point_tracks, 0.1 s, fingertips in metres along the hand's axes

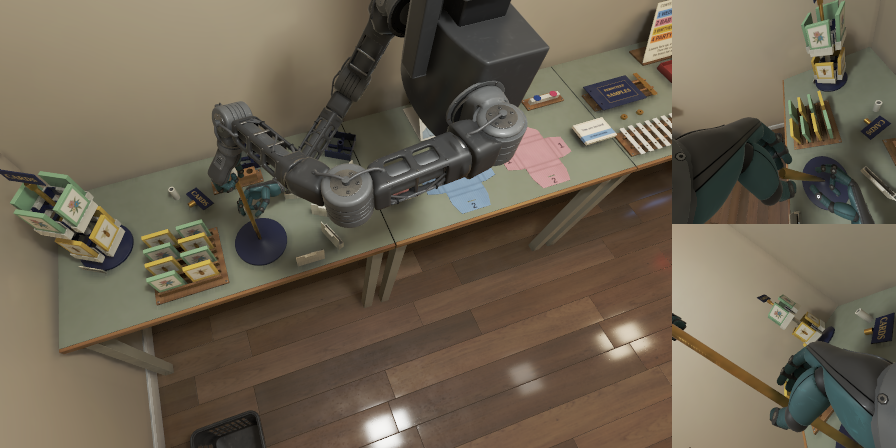R -276 -37 1291, -19 85 -48, -98 -16 10, 32, tips 15 23 124, 24 71 125, 6 70 125, -10 40 66. L -280 -123 1107, 21 28 94, 70 -71 5, 23, tips 14 -28 124, 24 -66 126, 6 -66 125, -10 -40 66. Base. Camera 1311, -1 -47 -88
0: (260.1, 181.5, 1.349)
1: (257.3, 212.7, 1.288)
2: (241.8, 210.1, 1.294)
3 thumb: (0.015, 0.023, 0.124)
4 index: (0.024, 0.071, 0.125)
5 middle: (0.006, 0.070, 0.125)
6 ring: (-0.010, 0.040, 0.066)
10: (212.0, 160.1, 0.995)
11: (239.3, 172.9, 1.109)
12: (228.2, 184.1, 1.106)
13 thumb: (0.014, -0.028, 0.124)
14 index: (0.024, -0.066, 0.126)
15 middle: (0.006, -0.066, 0.125)
16 ring: (-0.010, -0.040, 0.066)
base: (0.000, 0.000, 0.000)

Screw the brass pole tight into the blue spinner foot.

0: (260.1, 181.5, 1.349)
1: (257.3, 212.6, 1.288)
2: (241.9, 210.1, 1.294)
10: (212.7, 160.6, 0.994)
11: (238.8, 172.4, 1.109)
12: (228.6, 184.3, 1.106)
15 middle: (0.006, -0.065, 0.126)
16 ring: (-0.010, -0.041, 0.065)
